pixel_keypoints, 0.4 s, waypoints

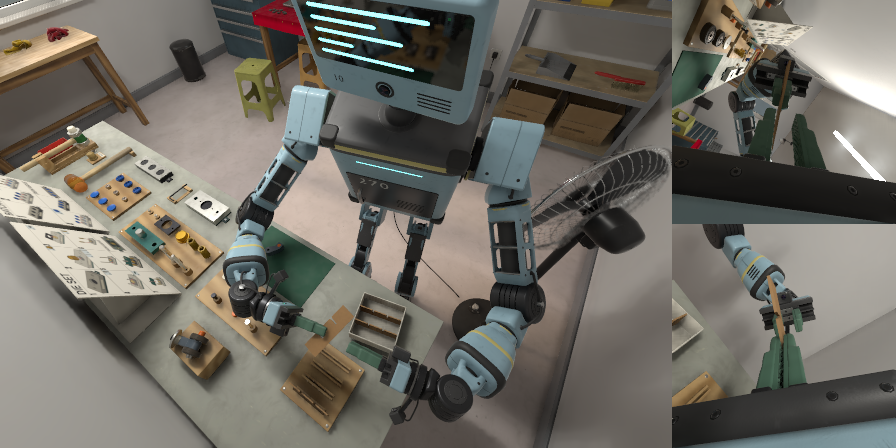R -33 241 680, 92 28 -28, -21 -26 -94, 2. L 39 271 652, -89 -35 29, -20 -27 -94, 20. Base. Camera 902, -7 -59 -80

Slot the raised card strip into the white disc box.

R439628500486656496484657505 L546705532494667532498664530 B500500500
